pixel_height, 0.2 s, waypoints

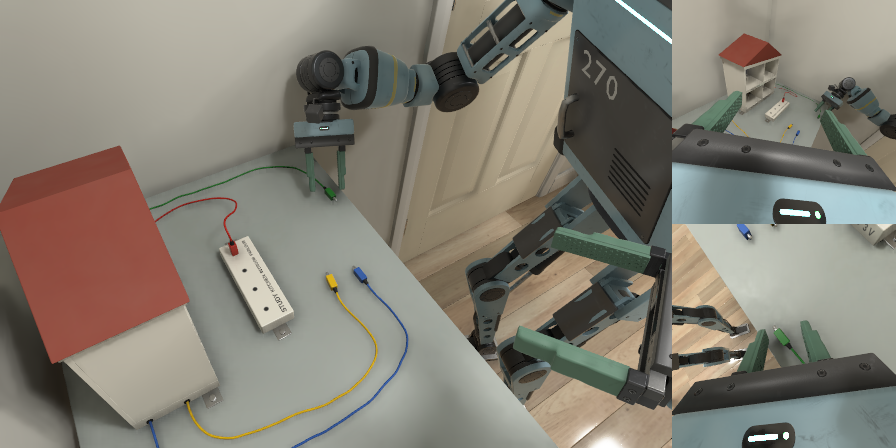R -4 619 628, 8 79 -61, -99 1 -11, 46. L 188 319 205, -84 19 51, 53 2 85, 110. Base. Camera 651, 2 76 65, 100 -2 0

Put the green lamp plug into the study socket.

R326187020500502501500 L550286333 B500500500
